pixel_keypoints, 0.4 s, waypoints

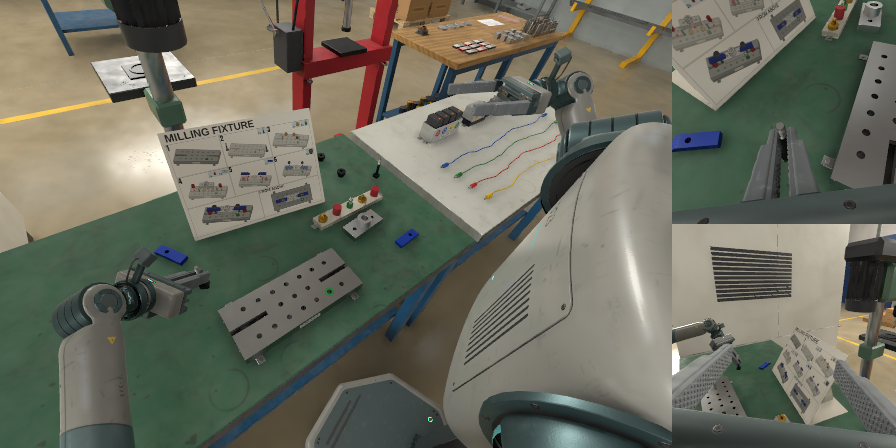R 301 -293 724, -99 9 -6, -11 -65 75, 128. L -314 121 719, 21 -4 98, 93 31 -19, 9. Camera 1603, 10 -66 -75

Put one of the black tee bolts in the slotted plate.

R676307500641330500615297500 L358697385384648411375650402
